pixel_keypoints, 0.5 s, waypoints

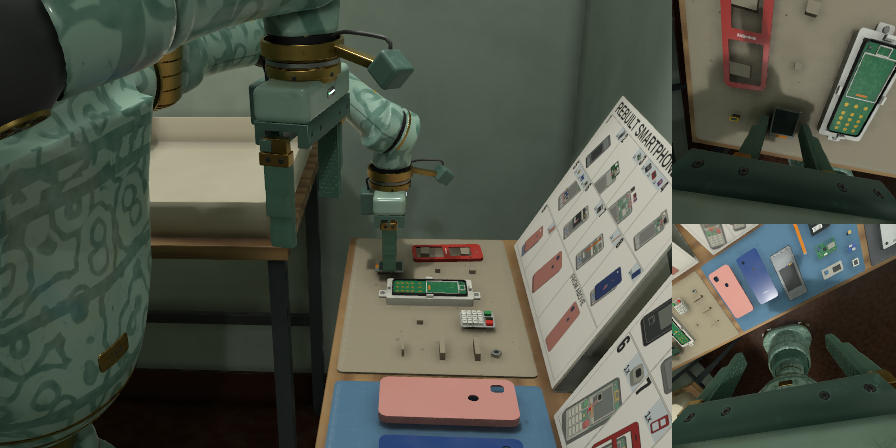R -25 -15 720, 2 92 39, -32 38 -87, 110. L 86 52 1278, 2 92 39, -9 39 -92, 43. Base. Camera 575, -2 -92 -39

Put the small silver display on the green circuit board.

R467276500 L553448502552565502553539502 B500500500
